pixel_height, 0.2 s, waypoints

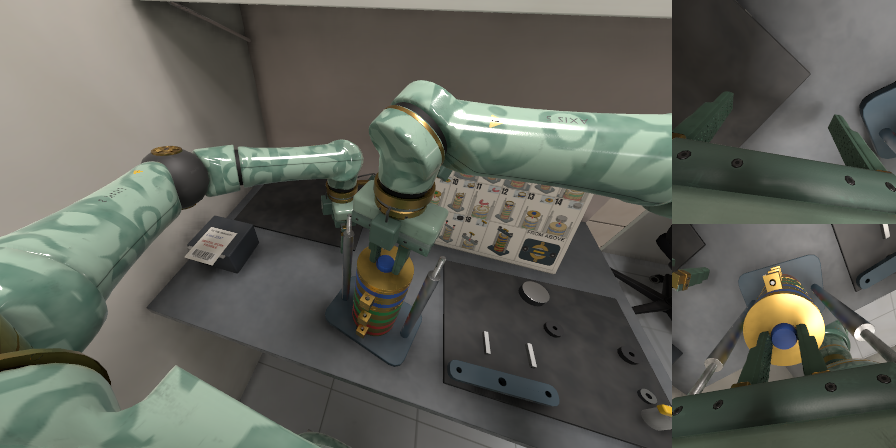R 80 323 236, 1 100 0, 81 -1 -58, 29. L 11 476 440, -2 100 1, 19 1 -98, 110. Base. Camera 539, 0 72 70, 100 0 0

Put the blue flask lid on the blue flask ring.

R386258216500500500490 L339230063 B500500500
